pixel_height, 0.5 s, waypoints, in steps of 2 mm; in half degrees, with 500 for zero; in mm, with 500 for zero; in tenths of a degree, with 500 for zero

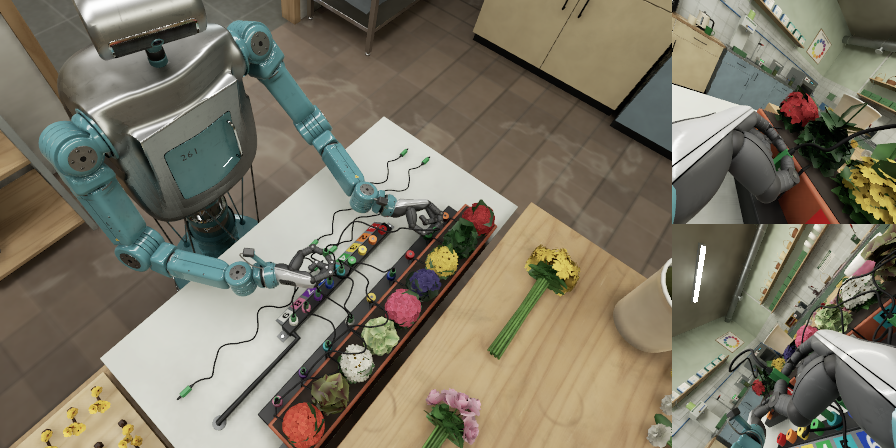R 32 930 453, 72 -15 68, 68 -3 -73, 1, tips 18 35 106, 18 57 108, 6 44 63. L 330 1011 562, 60 23 -77, -79 4 -61, 2, tips 18 -34 106, 18 -57 109, 7 -45 63. Base. Camera 1945, 5 87 50, 100 -5 0

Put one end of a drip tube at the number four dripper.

R327251508500500500499t502515492i504485490m500501499 L433232459497498504498t502483490i504517489m500500500
